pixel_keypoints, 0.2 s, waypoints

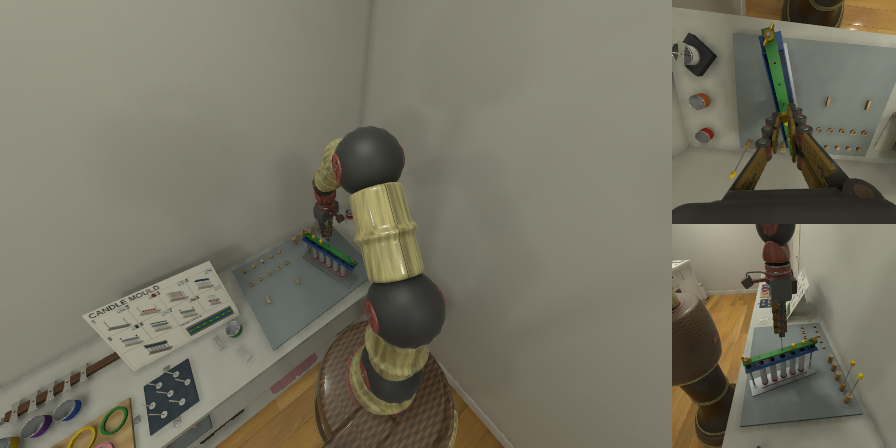R -36 44 969, 1 65 76, -71 53 -46, 11. Base. Camera 1057, 0 -65 -76

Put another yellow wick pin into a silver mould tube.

R490494528492519522489522529 B500500500
